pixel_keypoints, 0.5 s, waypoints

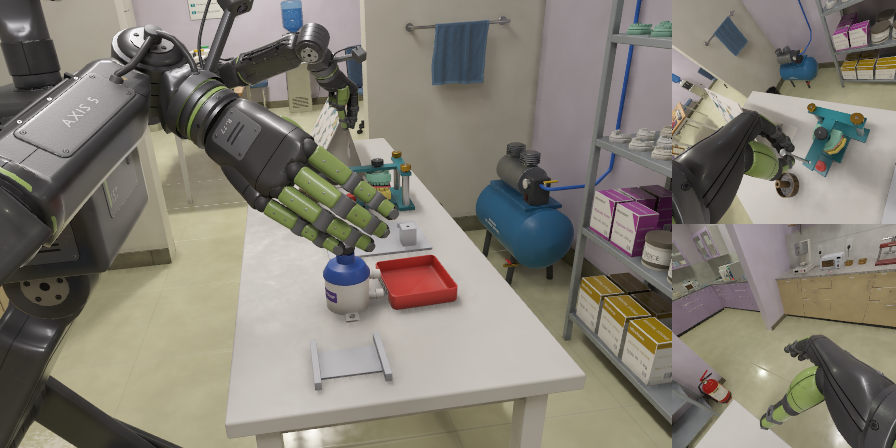R 17 -29 474, 74 45 50, 36 36 -86, 96, tips 15 -12 123, 21 106 124, 4 106 125, -13 107 122, -28 104 102. L 27 -244 1224, 7 91 40, -48 39 -79, 4, tips 15 -37 124, 24 -54 126, 6 -58 125, -10 -43 56, -22 -42 51. Base. Camera 497, -6 -91 -41

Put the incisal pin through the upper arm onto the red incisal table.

R413350500t500500500i500500500r500500500 L506285514508361516510358511t502488496i498506498m500506498r501501500l501501501 B500501500
